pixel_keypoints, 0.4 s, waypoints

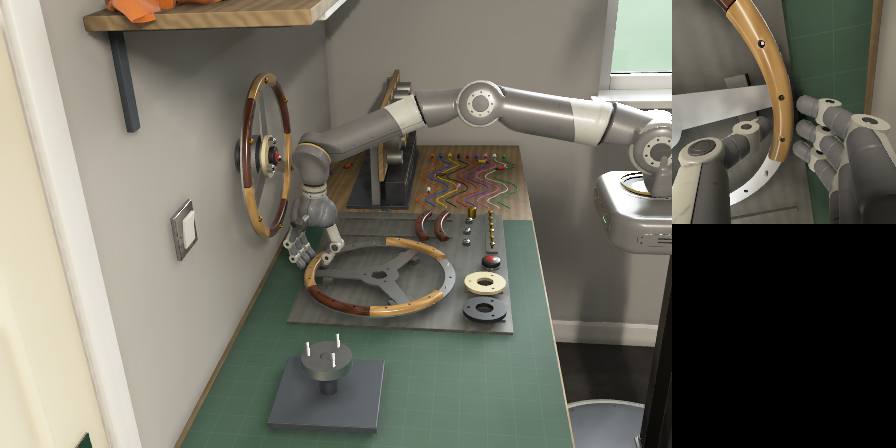R -53 84 1767, 0 90 44, -92 -17 34, 29, tips 0 -27 176, 30 23 178, 0 25 178, -30 23 178. Base. Camera 879, -6 -90 -43

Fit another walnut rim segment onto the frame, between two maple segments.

R478479498486546499470540498t500501499i500500499m500500499r500500499
